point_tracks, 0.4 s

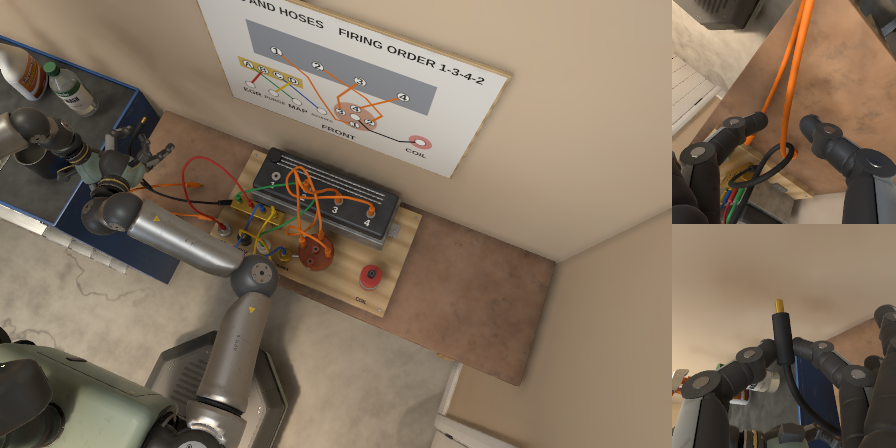R -460 -205 1099, 3 -81 58, 66 45 60, 7, tips 0 -13 143, 23 78 145, 0 12 145, -23 78 145. L -571 -97 1289, 31 47 83, -21 -82 54, 26, tips 0 22 145, 23 -103 129, 0 -21 147, -23 -101 131. Base. Camera 1309, 0 -29 -96
0: (118.5, 172.8, 1.029)
1: (128.5, 130.1, 1.091)
2: (139.2, 136.7, 1.107)
3: (0.000, -0.013, 0.143)
4: (0.023, 0.078, 0.145)
5: (0.000, 0.012, 0.145)
6: (-0.023, 0.078, 0.145)
10: (89.2, 161.3, 1.190)
11: (122.4, 180.5, 1.301)
12: (121.8, 193.7, 1.276)
13: (0.000, 0.022, 0.145)
14: (0.023, -0.103, 0.129)
15: (0.000, -0.021, 0.147)
16: (-0.023, -0.101, 0.131)
base: (0.000, 0.000, 0.000)

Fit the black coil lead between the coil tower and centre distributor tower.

0: (118.5, 172.8, 1.028)
1: (129.9, 130.9, 1.093)
2: (137.9, 135.9, 1.105)
3: (0.000, 0.022, 0.119)
5: (0.000, -0.041, 0.095)
6: (-0.023, 0.077, 0.145)
10: (93.2, 165.2, 1.204)
11: (125.7, 183.8, 1.315)
12: (125.2, 197.0, 1.290)
14: (0.023, -0.104, 0.129)
16: (-0.023, -0.103, 0.129)
